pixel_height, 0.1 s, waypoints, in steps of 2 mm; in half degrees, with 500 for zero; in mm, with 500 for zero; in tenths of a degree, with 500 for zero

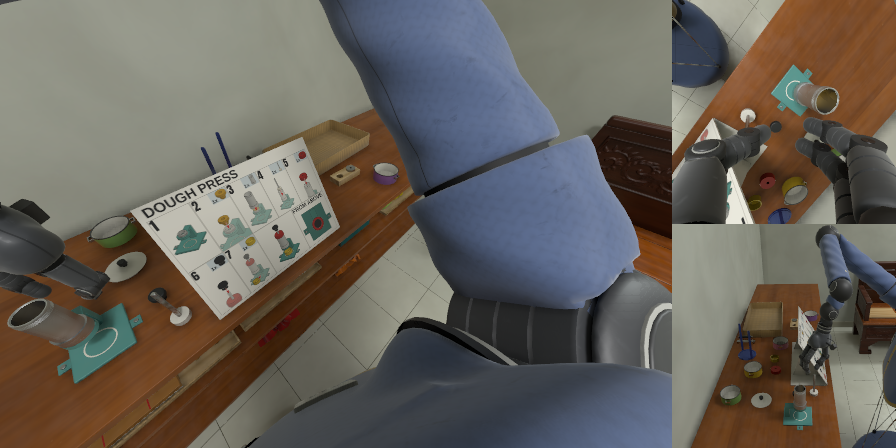R -428 330 175, -26 96 8, -95 -26 14, 37, tips 0 -29 177, 15 34 178, -15 27 178. Base. Camera 1353, 0 73 69, 100 0 0

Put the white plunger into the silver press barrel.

R106280508504492499492t500502499i500494499m500497499 B500500500
